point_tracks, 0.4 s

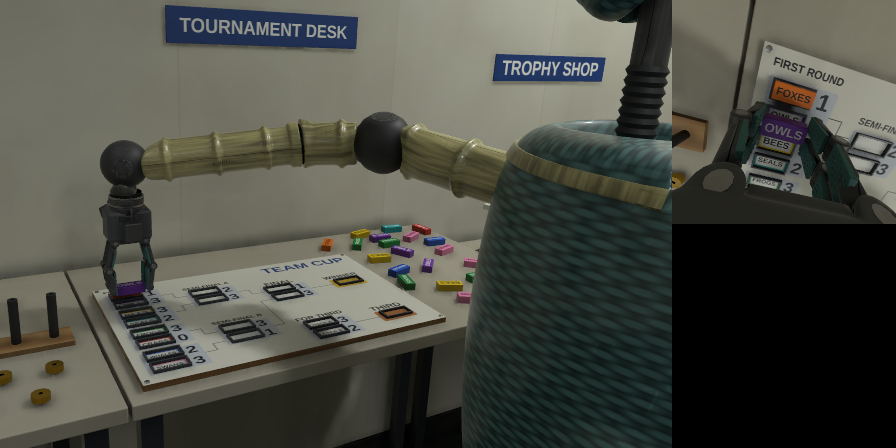R -401 110 1257, -6 96 29, 86 -10 50, 55. Base. Camera 545, 5 -95 -29
0: (126.2, 220.5, 1.222)
1: (108.4, 282.4, 1.239)
2: (147.9, 276.9, 1.276)
base: (0.000, 0.000, 0.000)

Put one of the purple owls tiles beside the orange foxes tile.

0: (126.4, 223.6, 1.224)
1: (111.7, 284.9, 1.243)
2: (145.3, 280.2, 1.275)
